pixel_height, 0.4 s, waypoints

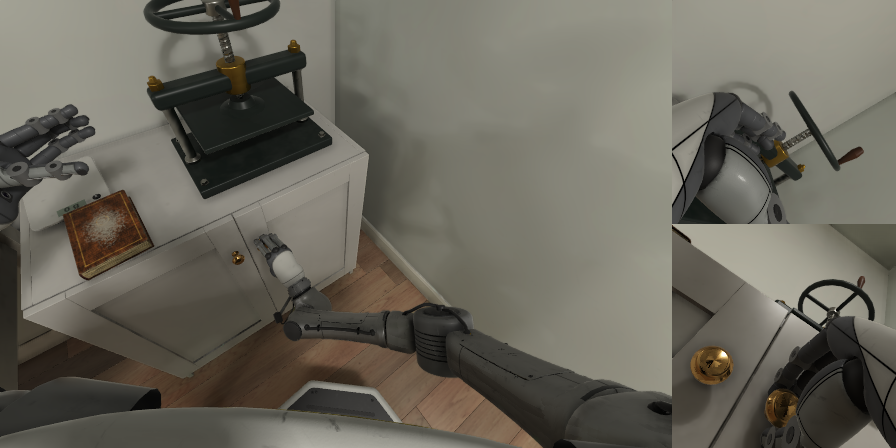R -208 653 427, -61 20 77, -12 -98 16, 22, tips 14 24 134, 25 64 135, 6 59 135, -11 56 131. L -362 231 323, 87 -12 49, 49 1 -87, 104, tips 9 10 133, 25 -112 135, 7 -113 135, -11 -113 131. Camera 867, 0 79 61, 100 0 0

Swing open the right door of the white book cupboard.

R261243211498500499480t503535489i498485494m500490495r500500500 L071138635
